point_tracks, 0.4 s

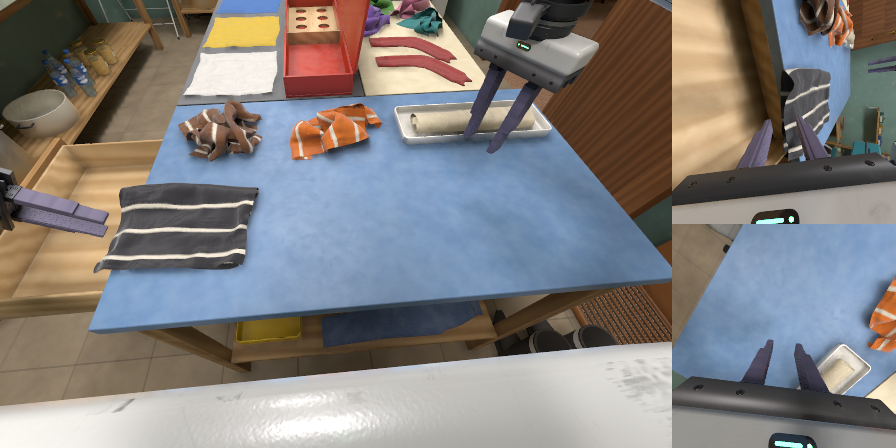R 258 -153 484, 0 56 83, -58 -68 46, 40. L -457 -1 532, 81 30 50, 58 -47 -67, 44. Base. Head -5 56. Camera 1253, 0 -56 -83
0: (520.4, 65.2, 0.385)
1: (496.8, 145.3, 0.471)
2: (468.7, 127.1, 0.498)
10: (10.3, 201.7, 0.472)
11: (97.7, 214.5, 0.511)
12: (97.4, 230.2, 0.554)
base: (0.000, 0.000, 0.000)
head: (-0.087, 0.977)

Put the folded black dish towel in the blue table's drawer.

0: (520.3, 65.5, 0.385)
1: (496.7, 145.5, 0.471)
2: (468.6, 127.3, 0.498)
10: (25.9, 202.9, 0.477)
11: (111.2, 215.2, 0.514)
12: (110.3, 230.9, 0.557)
